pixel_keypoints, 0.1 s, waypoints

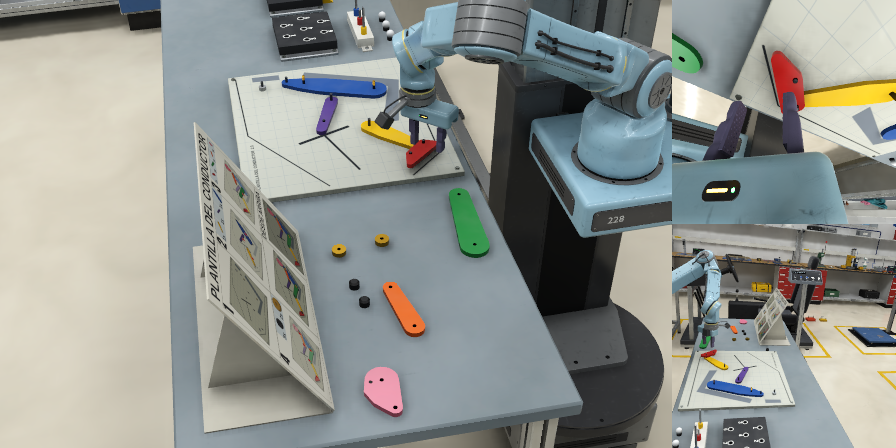R 157 -166 1746, 5 77 64, -83 -32 45, 45. Base. Camera 1061, -5 -77 -64

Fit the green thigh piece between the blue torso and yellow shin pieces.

R606349430626434438582430428 B500500500
